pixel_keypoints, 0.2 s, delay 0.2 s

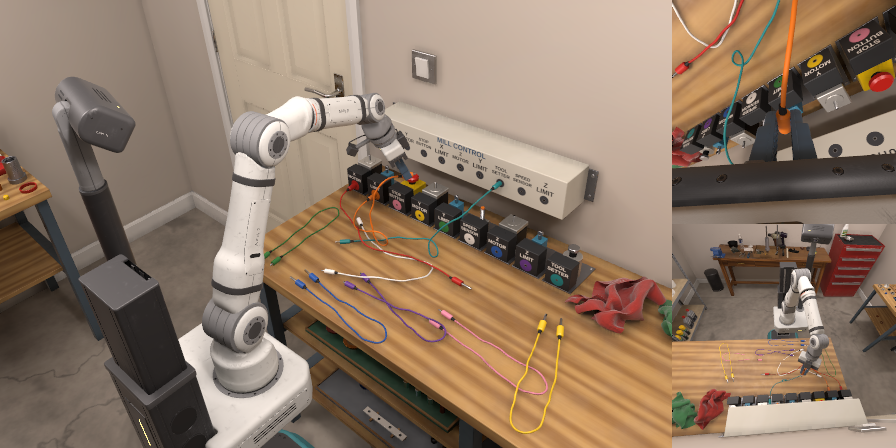R 184 -134 1667, 48 65 59, -23 -55 80, 12. Base. Camera 1110, -9 -80 -59

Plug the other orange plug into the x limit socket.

R568361510587405523582402516 B500500500
